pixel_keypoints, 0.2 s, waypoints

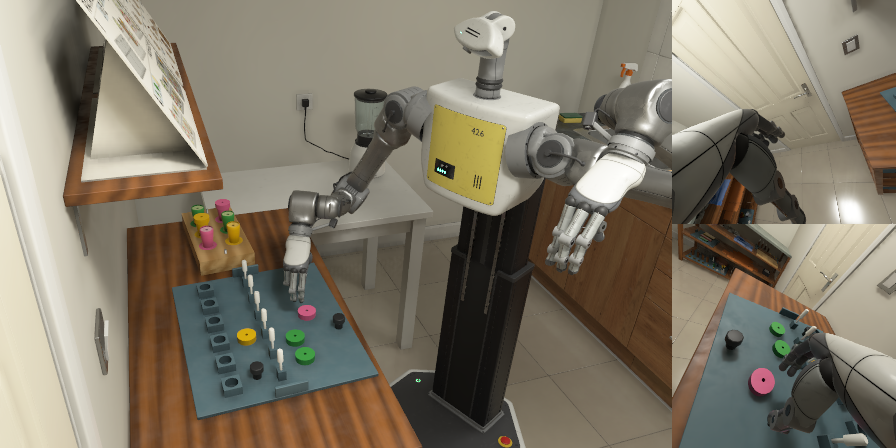R -96 179 1628, -2 87 50, -17 49 -86, 61, tips 12 12 134, 26 90 135, 7 90 135, -11 44 71. L 375 33 921, -2 87 50, 73 -33 60, 104, tips 9 10 133, 25 -112 135, 7 -113 135, -11 -113 131. Base. Camera 1901, 2 -87 -49

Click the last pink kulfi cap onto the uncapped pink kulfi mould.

R469556494473597496467625491t500500500i500501500m499500500r500500500 L756426500756511500718552500 B500500500
